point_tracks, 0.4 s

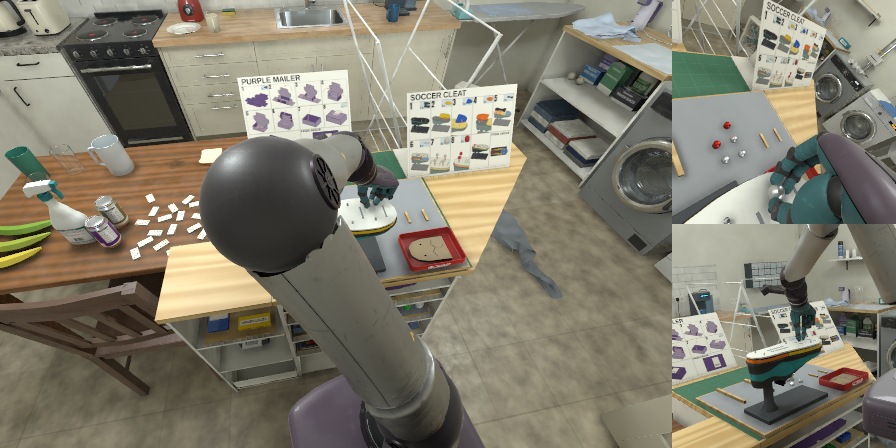R 89 -58 766, -1 66 76, 75 -49 44, 10, tips 15 33 124, 25 58 125, 7 57 125, -10 42 56, -22 42 51. Base. Camera 770, 0 -65 -76
0: (375.5, 161.3, 0.676)
1: (366.1, 202.7, 0.760)
2: (374.4, 197.2, 0.773)
3: (0.015, 0.033, 0.124)
4: (0.025, 0.058, 0.125)
5: (0.007, 0.057, 0.125)
6: (-0.010, 0.042, 0.056)
7: (-0.022, 0.042, 0.051)
base: (0.000, 0.000, 0.000)

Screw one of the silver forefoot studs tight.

0: (373.6, 161.1, 0.675)
1: (365.3, 199.1, 0.767)
2: (373.1, 200.7, 0.763)
3: (0.019, 0.043, 0.121)
4: (0.023, 0.052, 0.123)
5: (0.006, 0.052, 0.123)
6: (-0.010, 0.043, 0.056)
7: (-0.021, 0.041, 0.052)
